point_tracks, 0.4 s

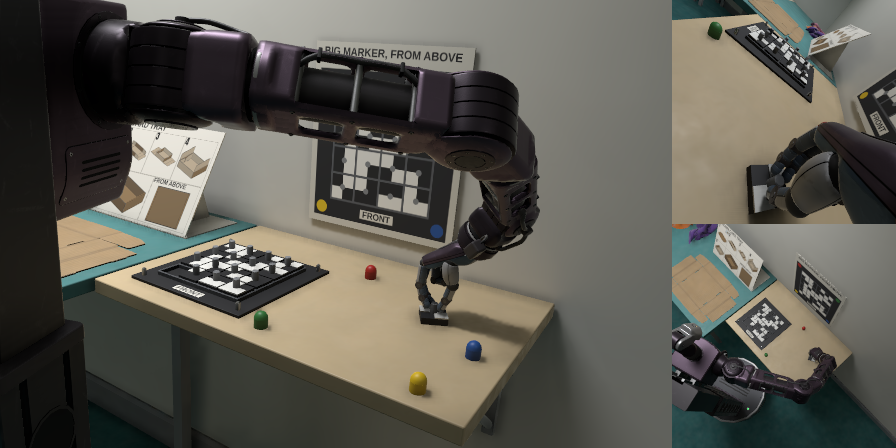R 161 127 923, -5 96 28, -73 -23 64, 10, tips 13 29 104, 20 52 105, 5 52 105, -8 34 55, -18 33 50. Base. Camera 404, 6 -96 -28
0: (442.8, 231.0, 0.889)
1: (442.8, 305.0, 0.913)
2: (427.1, 299.0, 0.933)
3: (0.013, 0.029, 0.104)
4: (0.020, 0.052, 0.105)
5: (0.005, 0.052, 0.105)
6: (-0.008, 0.034, 0.055)
7: (-0.018, 0.033, 0.050)
base: (0.000, 0.000, 0.000)

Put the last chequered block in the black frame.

0: (442.8, 231.0, 0.889)
1: (440.2, 303.9, 0.917)
2: (429.7, 299.9, 0.929)
3: (0.012, 0.029, 0.105)
4: (0.020, 0.047, 0.105)
5: (0.005, 0.044, 0.105)
6: (-0.008, 0.034, 0.056)
